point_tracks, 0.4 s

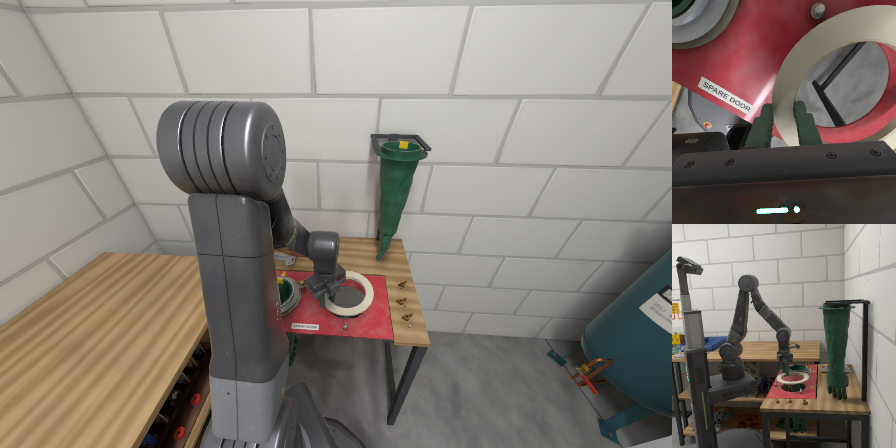R -28 242 705, 0 83 56, 81 -33 48, 25. Camera 659, 0 -83 -56
0: (325.2, 273.2, 0.637)
1: (320.1, 303.5, 0.694)
2: (331.9, 296.5, 0.716)

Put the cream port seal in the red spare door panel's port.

0: (325.4, 274.2, 0.639)
1: (322.2, 303.4, 0.698)
2: (330.4, 298.5, 0.714)
